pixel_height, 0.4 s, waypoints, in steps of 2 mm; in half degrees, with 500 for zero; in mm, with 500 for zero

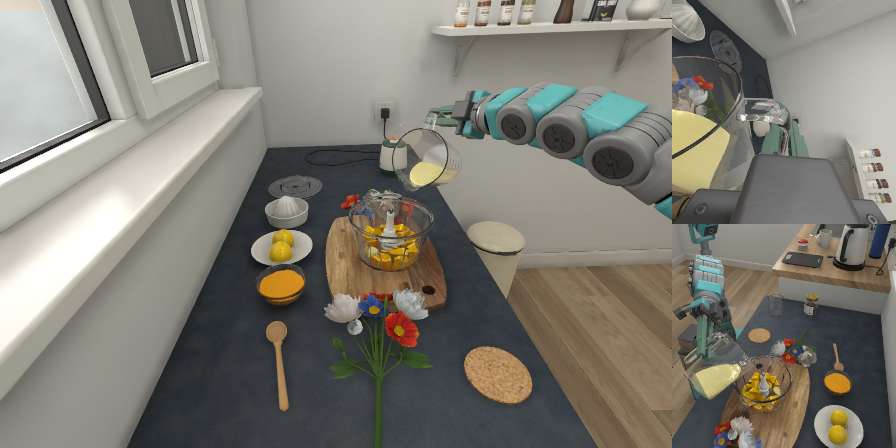R 208 196 752, -42 23 88, 27 -89 36, 10. Camera 1258, -2 53 85, 100 3 0

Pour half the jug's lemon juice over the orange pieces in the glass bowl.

R432117530507500494490
